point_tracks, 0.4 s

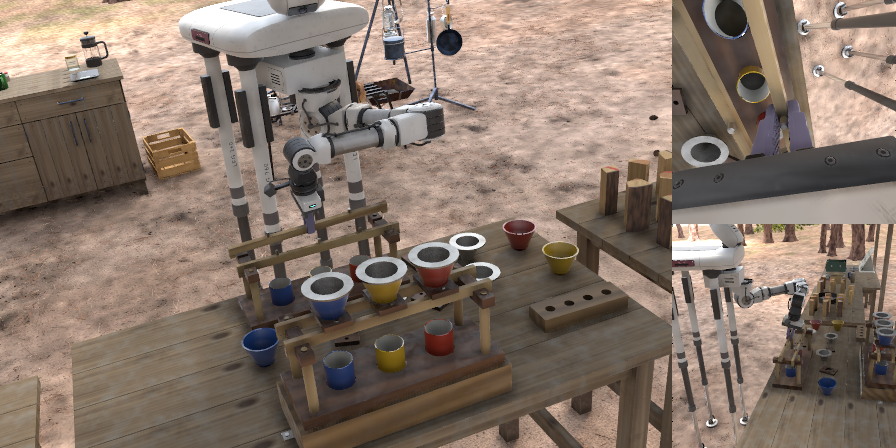R -68 6 1834, 8 77 64, -36 -58 74, 11. Base. Camera 1010, -12 -89 -45
0: (303.5, 188.0, 1.757)
1: (310.5, 229.0, 1.822)
2: (306.5, 222.0, 1.845)
base: (0.000, 0.000, 0.000)

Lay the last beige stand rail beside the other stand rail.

0: (305.2, 190.4, 1.762)
1: (311.4, 230.0, 1.831)
2: (308.8, 225.4, 1.846)
